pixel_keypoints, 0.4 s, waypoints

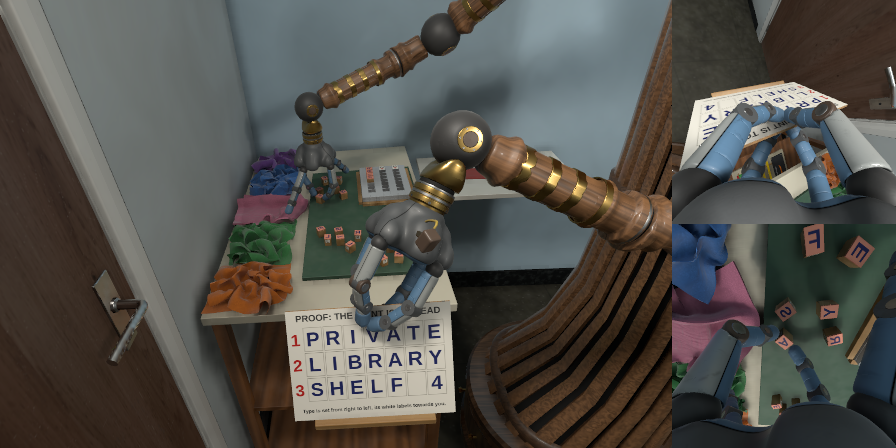R -53 -97 1343, 8 83 56, 80 28 -54, 27, tips 0 -24 179, 146 0 157, 1 23 178, -144 0 159. L 49 136 612, -44 89 11, -66 -24 -71, 4, tips 0 12 176, 11 0 175, 0 -12 176, -11 -1 176. Base. Camera 1484, -8 -83 -55

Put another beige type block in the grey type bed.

R479403501478452499487456503t500504500i500500500m499497500r497500498 L569528500528637502536638497t494478484i466482470m517538465r533514474 B500500500
